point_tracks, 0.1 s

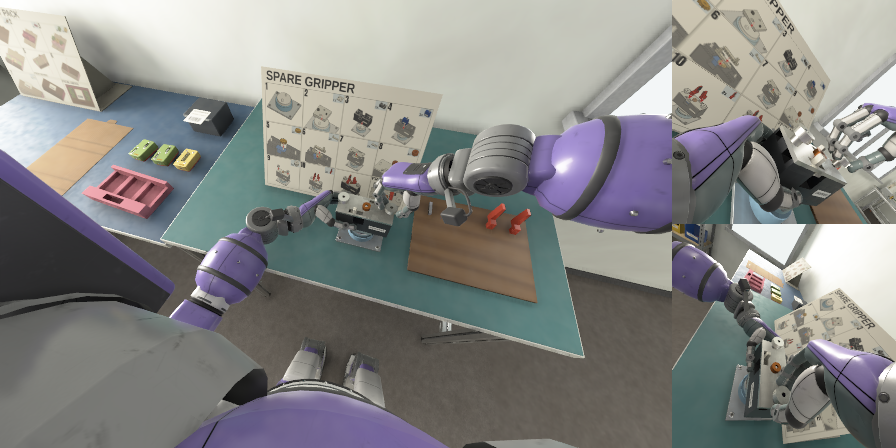R 121 -35 489, 1 48 87, -75 -57 33, 26, tips 15 26 124, 24 67 125, 6 68 125, -10 40 65. L 48 -22 564, 94 34 3, -29 84 -46, 50, tips 16 -14 124, 22 -78 126, 4 -79 125, -12 -79 121. Base. Head 15 61. Camera 1402, 0 -48 -87
0: (405.7, 168.3, 0.384)
1: (400.1, 213.0, 0.481)
2: (382.2, 201.1, 0.497)
3: (0.015, 0.026, 0.124)
4: (0.024, 0.067, 0.125)
5: (0.006, 0.068, 0.125)
6: (-0.010, 0.040, 0.065)
10: (308.8, 197.4, 0.560)
11: (350.5, 225.9, 0.548)
12: (357.6, 202.9, 0.580)
13: (0.016, -0.014, 0.124)
14: (0.022, -0.078, 0.126)
15: (0.004, -0.079, 0.125)
16: (-0.012, -0.079, 0.121)
base: (0.000, 0.000, 0.000)
head: (0.261, 1.065)

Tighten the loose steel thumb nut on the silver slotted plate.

0: (406.6, 167.4, 0.385)
1: (401.8, 209.8, 0.485)
2: (381.0, 202.4, 0.494)
3: (0.015, 0.027, 0.124)
4: (0.024, 0.068, 0.125)
6: (-0.010, 0.040, 0.066)
10: (308.9, 197.7, 0.561)
11: (351.2, 223.7, 0.553)
12: (356.8, 205.7, 0.578)
13: (0.016, -0.050, 0.114)
14: (0.021, -0.057, 0.122)
15: (0.004, -0.068, 0.122)
16: (-0.012, -0.073, 0.121)
